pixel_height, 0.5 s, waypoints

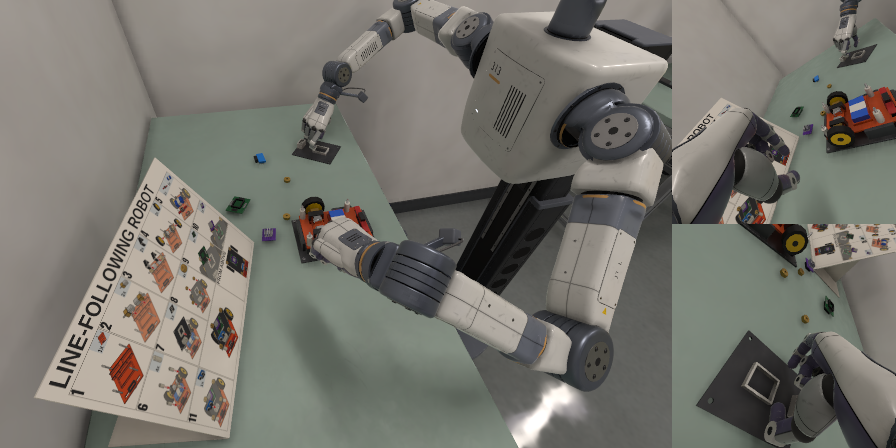R -39 628 940, -20 98 6, -34 -1 -94, 30, tips 16 16 107, 16 78 108, 6 44 74, -10 40 66, -21 39 60. L 20 470 356, -21 94 27, 56 34 -75, 11, tips 15 -29 124, 15 -66 126, 6 -43 74, -10 -40 65, -21 -39 59. Base. Camera 657, 3 73 68, 100 -4 0

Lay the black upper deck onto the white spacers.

R315150000502499500501t500499500i500500500m500500500r500500500l500500500 L336256188500500500501t500500500i500500500m500500500r500500500l500499499 B500500500
